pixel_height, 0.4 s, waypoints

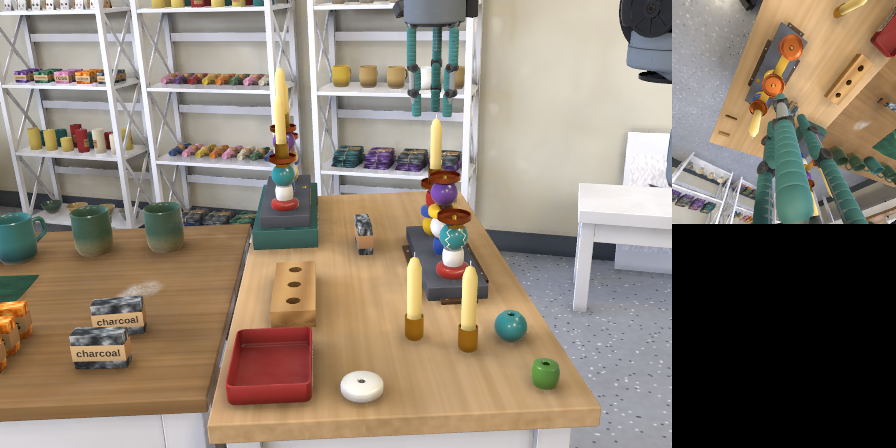R 158 224 1167, 0 100 -1, -26 -1 -97, 43. Base. Camera 519, -1 35 94, 100 3 0

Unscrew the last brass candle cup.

R435096297500560500500 B500500500
